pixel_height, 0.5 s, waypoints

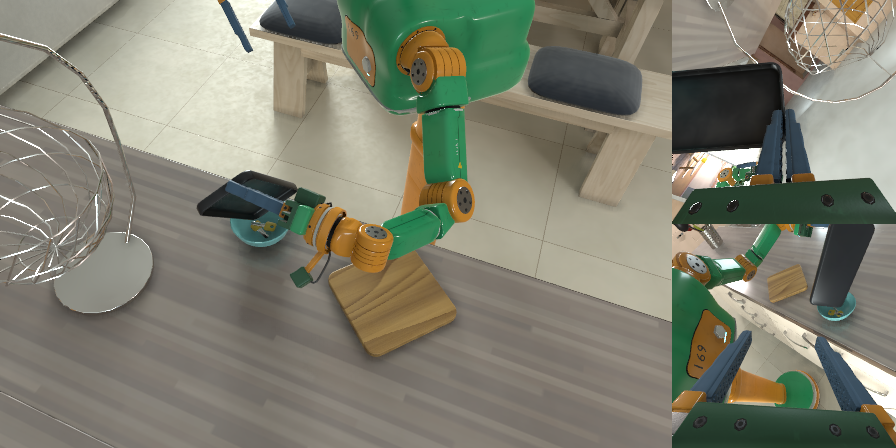R -126 546 859, 44 58 -68, -88 41 -22, 80. L -152 594 518, -88 -1 47, -28 -78 -56, 3. Camera 829, 0 80 60, 100 0 0

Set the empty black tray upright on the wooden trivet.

R267032283500500500500 L225167261487497488497
